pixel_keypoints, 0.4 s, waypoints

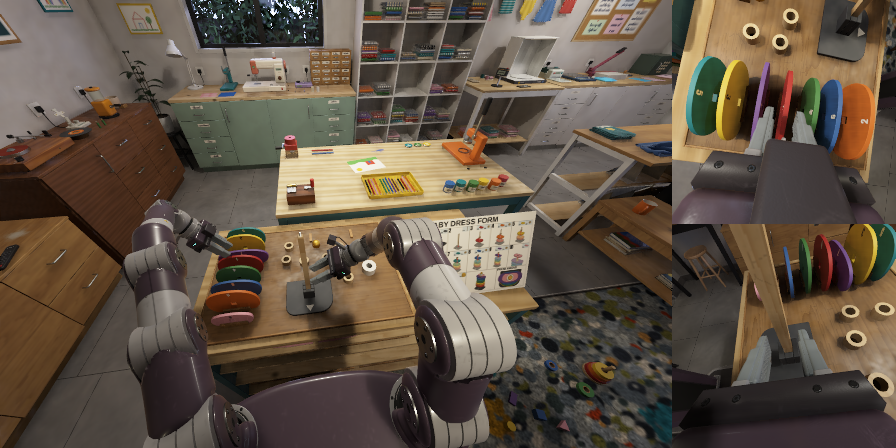R -71 168 752, -82 48 30, -14 -69 71, 40. L -393 92 804, 54 56 63, 14 68 -72, 30. Base. Camera 782, 0 -72 -69

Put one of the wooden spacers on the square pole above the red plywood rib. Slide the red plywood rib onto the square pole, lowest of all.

R514530523486566527486536549 L359510501389545501392529501 B500500500
